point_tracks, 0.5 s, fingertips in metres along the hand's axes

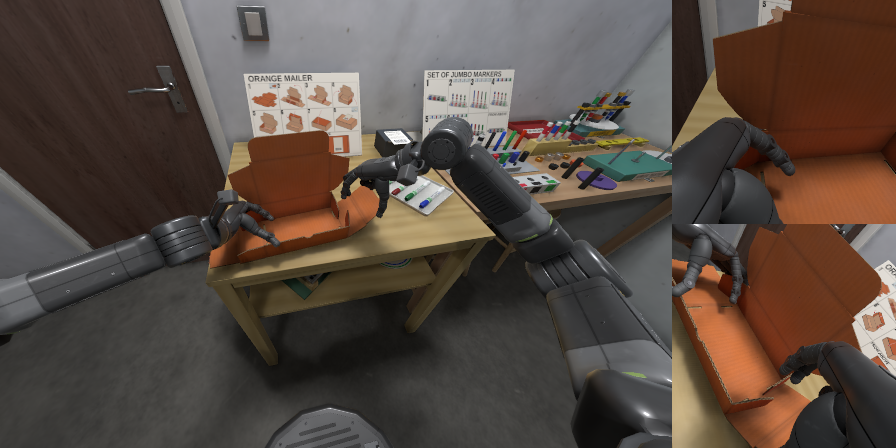R 65 -52 543, -15 67 73, -80 -52 31, 82, tips 15 -2 124, 24 96 125, 6 94 125, -10 40 66, -21 39 60. L -172 0 579, 61 27 75, 42 69 -59, 96, tips 30 39 104, 21 -65 126, 6 -121 123, -15 -130 111, -36 -119 90. Base. Head -12 36. Camera 1268, 4 -70 -71
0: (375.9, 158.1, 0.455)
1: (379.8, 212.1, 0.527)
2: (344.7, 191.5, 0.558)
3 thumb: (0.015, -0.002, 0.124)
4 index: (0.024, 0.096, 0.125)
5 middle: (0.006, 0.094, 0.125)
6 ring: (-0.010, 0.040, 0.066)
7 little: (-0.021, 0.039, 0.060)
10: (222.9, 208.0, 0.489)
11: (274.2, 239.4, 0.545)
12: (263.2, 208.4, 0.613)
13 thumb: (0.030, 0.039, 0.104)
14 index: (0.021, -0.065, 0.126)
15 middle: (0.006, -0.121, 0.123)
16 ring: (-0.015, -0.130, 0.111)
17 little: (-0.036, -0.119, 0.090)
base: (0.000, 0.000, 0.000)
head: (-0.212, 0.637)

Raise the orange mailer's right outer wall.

0: (429.3, 164.1, 0.527)
1: (400.6, 202.4, 0.609)
2: (382.6, 189.3, 0.586)
3 thumb: (0.015, 0.016, 0.124)
4 index: (0.024, 0.077, 0.125)
5 middle: (0.006, 0.077, 0.125)
7 little: (-0.021, 0.039, 0.059)
10: (224.8, 211.1, 0.495)
11: (274.9, 241.7, 0.554)
12: (263.5, 210.0, 0.619)
13 thumb: (0.015, 0.036, 0.106)
15 middle: (0.006, -0.117, 0.125)
head: (-0.211, 0.637)
